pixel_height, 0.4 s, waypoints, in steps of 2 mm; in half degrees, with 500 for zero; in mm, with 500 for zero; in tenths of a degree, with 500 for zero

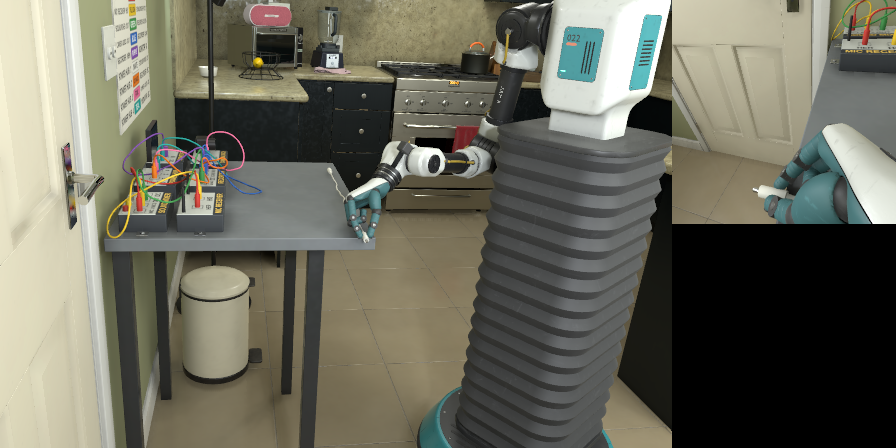R 90 475 1257, 10 75 -65, -99 0 -15, 0, tips 18 37 125, 16 58 126, 6 44 66, -10 42 59, -21 41 54. Base. Camera 1338, 2 34 94, 100 -6 0

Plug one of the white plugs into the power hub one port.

R364232431500500500500t500499500i500500500m500500499r500500499l500500500 B500500500
